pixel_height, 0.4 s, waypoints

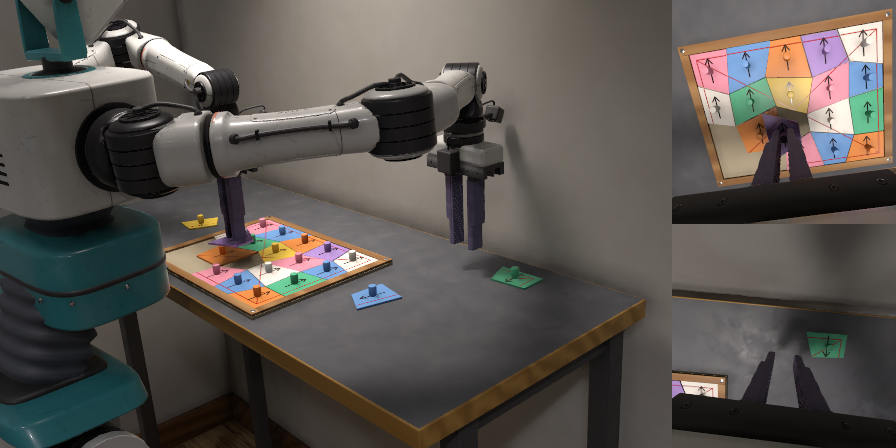R 179 458 1205, -1 100 0, 58 1 -81, 32. L -218 450 1311, 0 100 1, 61 1 -79, 11. Base. Camera 515, -3 33 95, 100 8 0

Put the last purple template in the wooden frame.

R509252046499503499500 L244246040499499500489 B500500500
